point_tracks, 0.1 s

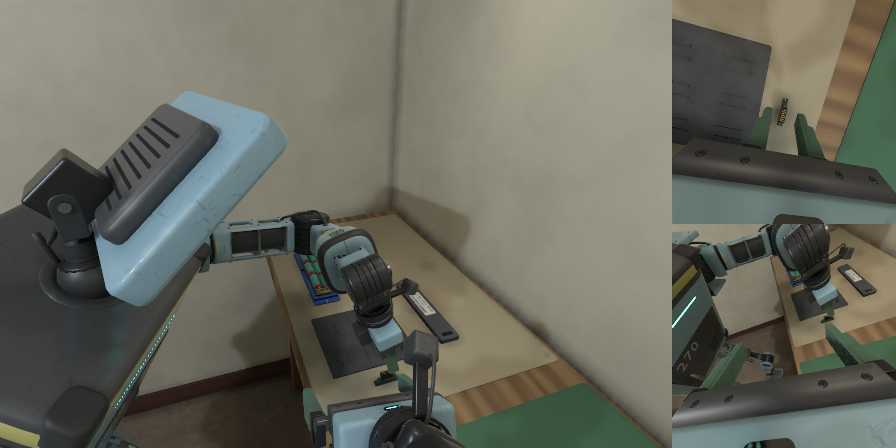R 28 202 438, -25 8 96, 97 -4 26, 110. L 103 266 722, 25 83 50, 32 42 -85, 32. Base. Camera 623, -2 -90 -44
0: (400.6, 441.4, 0.322)
1: (304.4, 400.1, 0.422)
2: (407.7, 383.5, 0.455)
10: (375.1, 314.7, 0.662)
11: (392.9, 367.5, 0.700)
12: (381.4, 348.2, 0.744)
base: (0.000, 0.000, 0.000)

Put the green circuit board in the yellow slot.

0: (400.6, 441.5, 0.322)
1: (304.4, 400.2, 0.422)
2: (407.7, 383.6, 0.455)
10: (374.9, 318.6, 0.665)
11: (391.9, 370.3, 0.704)
12: (381.3, 351.8, 0.746)
